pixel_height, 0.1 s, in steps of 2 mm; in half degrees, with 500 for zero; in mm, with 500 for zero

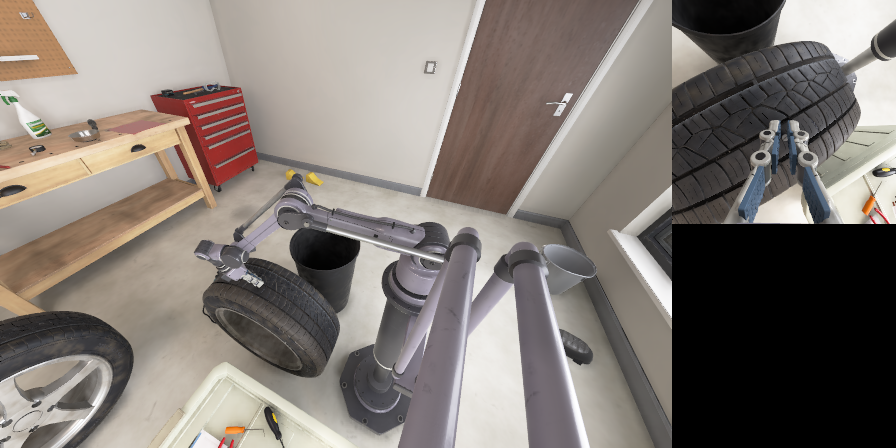R -296 710 507, 42 89 16, 59 -13 -80, 8. Camera 1396, 0 64 76, 100 0 0

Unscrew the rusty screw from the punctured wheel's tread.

R256281341500500500501
